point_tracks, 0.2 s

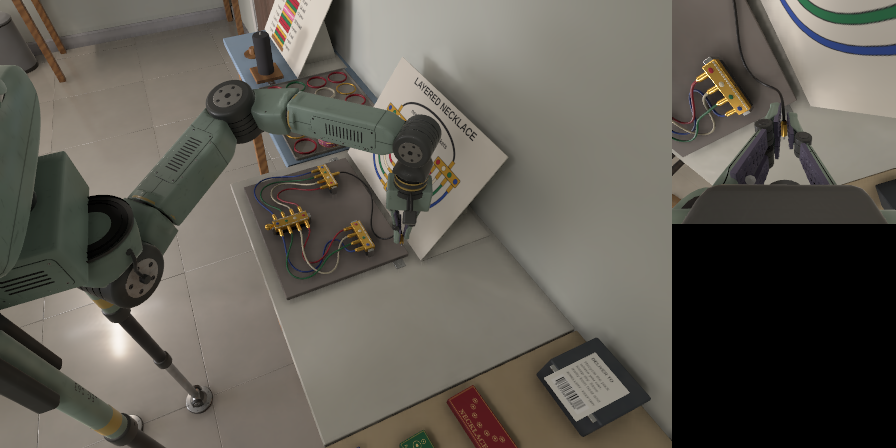R 144 16 896, 2 64 76, 99 7 -8, 7. Base. Camera 1593, -2 -64 -77
0: (407.6, 191.4, 0.804)
1: (394.9, 229.8, 0.897)
2: (407.4, 230.6, 0.895)
base: (0.000, 0.000, 0.000)

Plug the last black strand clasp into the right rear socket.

0: (402.9, 182.2, 0.822)
1: (392.8, 219.7, 0.917)
2: (401.2, 222.6, 0.911)
